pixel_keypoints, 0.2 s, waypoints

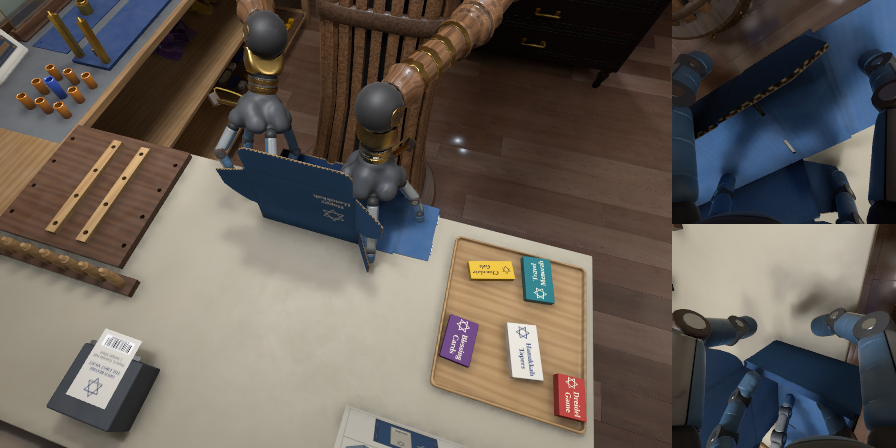R -173 -111 840, -15 86 48, 86 -13 49, 93, tips 0 -54 179, 54 0 179, 0 58 180, -52 -5 177. L 76 -19 850, 1 62 78, 100 3 -4, 195, tips 0 112 178, 110 0 179, -1 -114 177, -110 0 179. Base. Camera 1555, -2 -48 -88

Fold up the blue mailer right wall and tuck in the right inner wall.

R427341505398419510440422498t500500500i500500500m507484495r498504501 L537436520579492519489488519t500487504i496499501m511533508r499499500 B500500500
